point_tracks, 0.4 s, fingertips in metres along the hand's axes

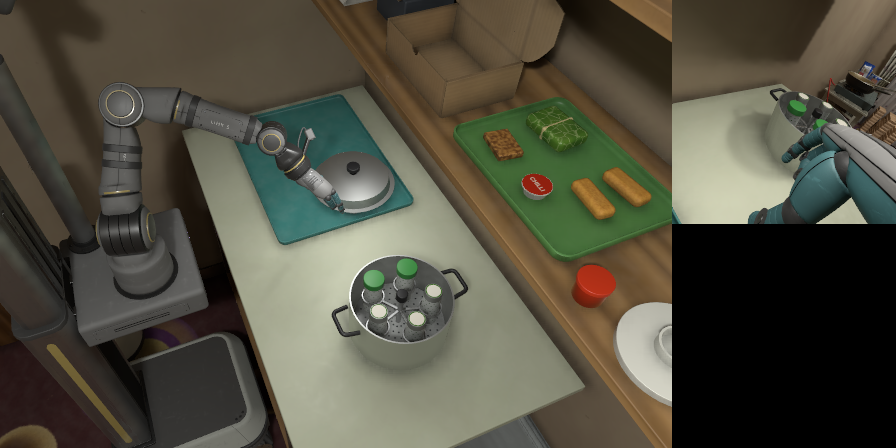R -10 -53 1322, 29 43 85, 63 59 -51, 39, tips 13 4 104, 13 75 105, 5 36 62. Base. Camera 1952, -1 -65 -76
0: (314.7, 175.3, 1.220)
1: (323.2, 193.7, 1.337)
2: (338.7, 207.9, 1.307)
3 thumb: (0.013, 0.004, 0.104)
4 index: (0.013, 0.075, 0.105)
5 middle: (0.005, 0.036, 0.062)
base: (0.000, 0.000, 0.000)

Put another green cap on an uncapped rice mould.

0: (297.9, 151.0, 1.293)
1: (304.5, 169.7, 1.412)
2: (321.3, 181.1, 1.385)
